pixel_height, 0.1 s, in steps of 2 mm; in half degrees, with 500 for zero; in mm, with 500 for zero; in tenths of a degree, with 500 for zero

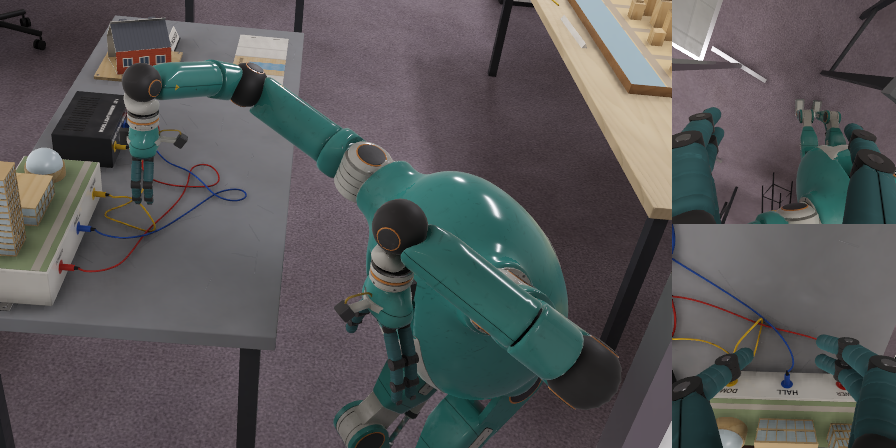R -297 921 1378, -1 100 1, 8 1 -100, 64, tips 0 -41 142, 12 41 142, -12 41 143. L 140 830 848, 0 100 0, -48 0 88, 126, tips 0 75 145, 12 -74 147, -12 -74 147. Base. Camera 1951, 6 58 82, 100 -10 0

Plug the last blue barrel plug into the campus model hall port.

R150184519500500499501t500499500i500500500m500500500 L376356561 B500500500
